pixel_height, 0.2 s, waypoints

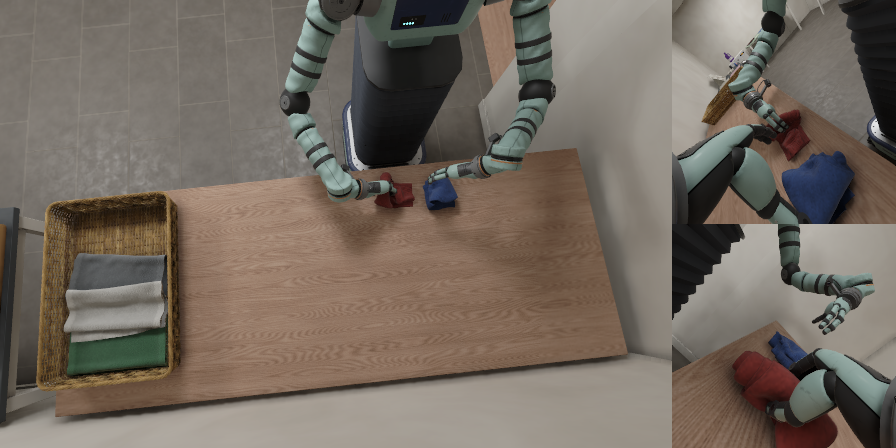R 152 1164 340, 37 93 2, 93 -37 5, 13, tips 12 25 105, 18 50 106, 3 50 105. L 336 1060 352, 7 100 1, 99 -7 8, 81, tips 13 27 94, 18 -105 94, 4 -106 95. Base. Camera 1186, -1 98 20, 100 1 0

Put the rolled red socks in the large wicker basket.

R385191022500500500487t502513496i499491497m500496499 L450177124t500500500i500501500m500500500 B500500500
